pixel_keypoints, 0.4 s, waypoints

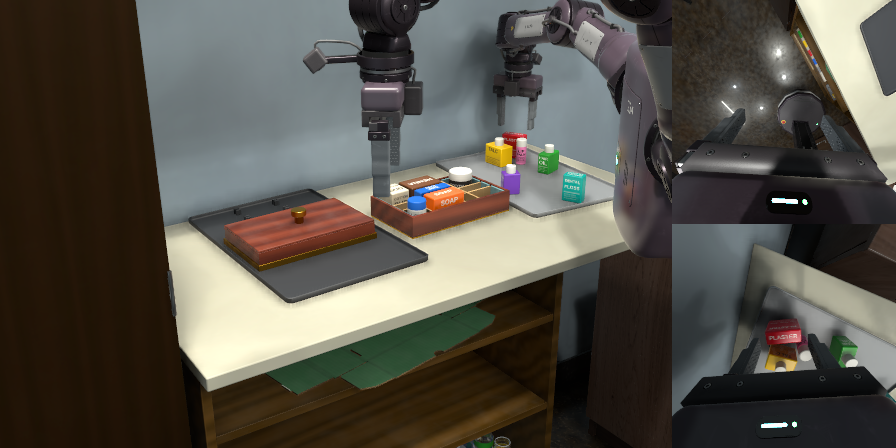R 449 -254 2085, 4 92 39, 82 20 -54, 68. L 66 -68 1068, 4 92 39, 17 -39 91, 110. Base. Camera 682, -4 -92 -39

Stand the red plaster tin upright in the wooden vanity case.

R679291504660357504693364504 L548281500555396500544446500 B500500500
